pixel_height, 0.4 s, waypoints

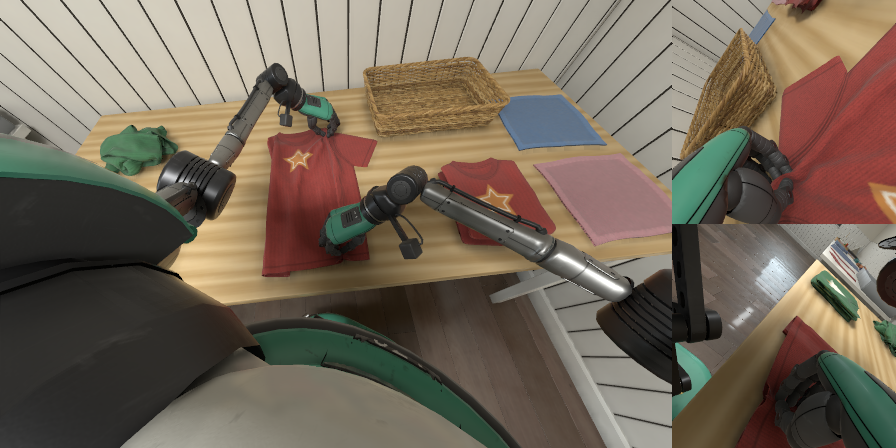R -5 479 206, -3 100 0, -99 -3 -14, 0, tips 17 48 117, 20 60 123, 4 65 123, -13 68 122, -28 70 110. L -62 478 609, 0 98 21, -99 3 -14, 1, tips 17 -46 117, 21 -60 123, 5 -66 123, -12 -67 122, -28 -69 110. Base. Head 26 54. Camera 492, -4 87 50, 100 5 0

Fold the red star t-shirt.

R341249013500500500501t499495504i500496499m500497501r500492500l501492500 L321134013500500500499t500503503i500504500m500505501r500508500l500508500
